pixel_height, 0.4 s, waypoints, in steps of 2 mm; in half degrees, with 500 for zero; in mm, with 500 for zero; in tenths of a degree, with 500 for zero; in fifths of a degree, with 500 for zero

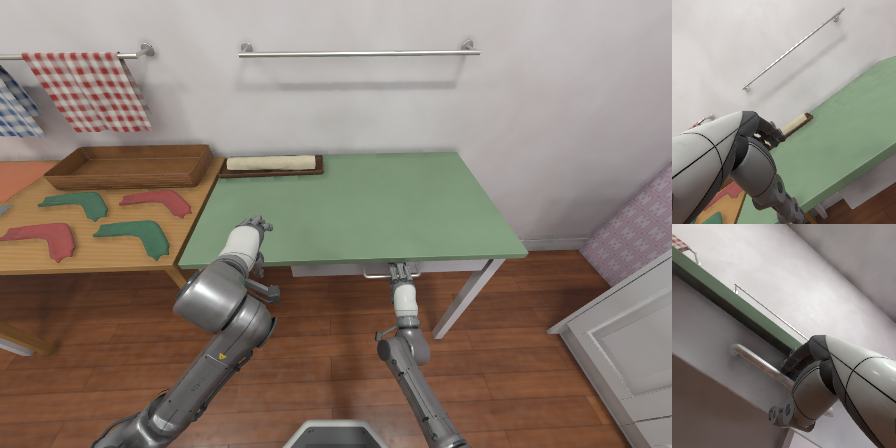R 187 719 464, -2 38 93, -1 -93 38, 43, tips 14 21 134, 24 80 135, 6 80 135, -11 81 131. L -172 477 374, 0 88 47, 0 47 -88, 97, tips 9 6 134, 25 -108 136, 7 -108 135, -12 -108 132. Base. Head 0 46. Camera 1429, 0 72 70, 100 0 0

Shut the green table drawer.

R393275364500499499511t500499500i501503501m500517501r500500500 L259256476500500500506t500504499i500496499m500495500r500495500 B500500500
